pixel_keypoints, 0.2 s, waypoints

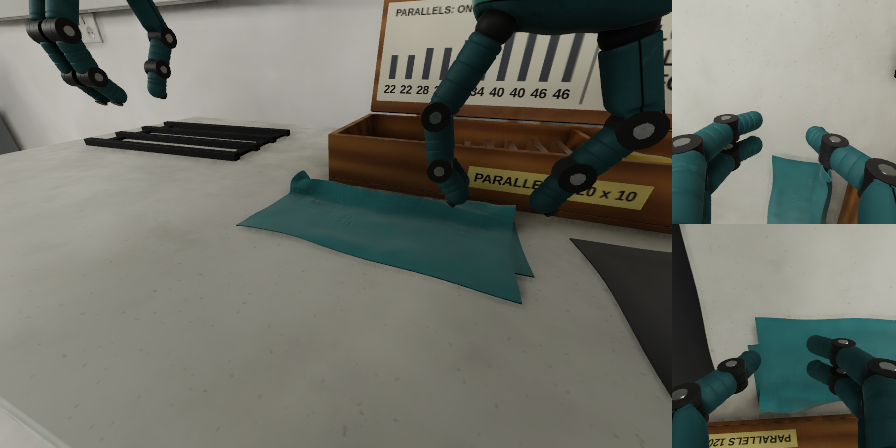R 114 -27 191, -3 86 51, -93 -21 31, 37, tips 0 -28 145, 12 27 147, -12 27 146. L -210 -144 287, 0 86 51, 37 -47 80, 35, tips 0 27 146, 12 -26 147, -12 -26 146. Base. Head 22 30. Camera 154, 0 -87 -50

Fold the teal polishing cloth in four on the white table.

R735140548709477531612453535t500501500i500499500m500499500 L242096500322288506267294493t500500500i500500500m500500500 B500500500
